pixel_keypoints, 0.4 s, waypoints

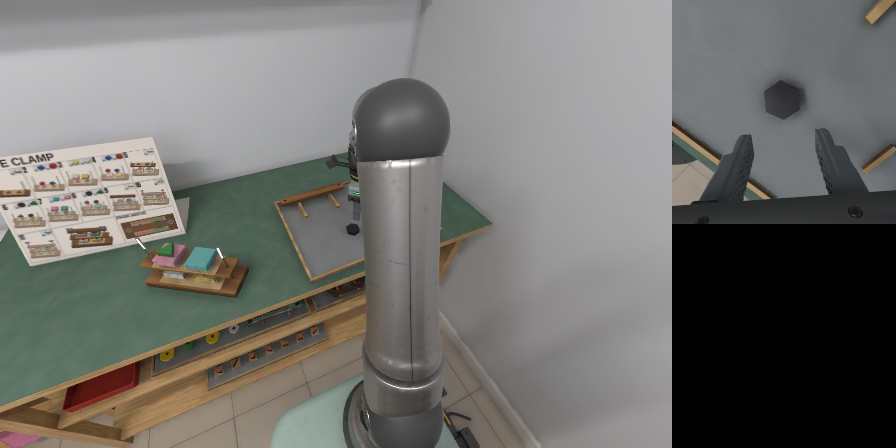R 68 -43 780, 0 70 71, 28 -69 67, 49. Base. Camera 1393, 0 -70 -72

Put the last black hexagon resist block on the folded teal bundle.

R518461581513517571519491574 B500500500
